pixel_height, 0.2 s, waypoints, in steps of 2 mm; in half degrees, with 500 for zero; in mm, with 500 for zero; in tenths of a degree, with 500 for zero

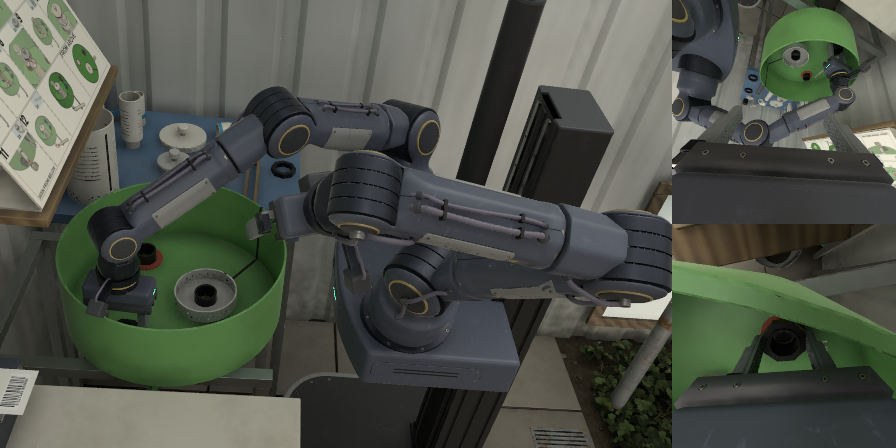R -250 947 814, 0 100 0, -100 0 5, 55. L 24 567 694, -26 73 63, -92 0 -39, 110. Base. Camera 1749, 8 63 77, 99 -13 0

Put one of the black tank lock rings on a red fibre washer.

R123330401500500500515 L296222591 B500500500
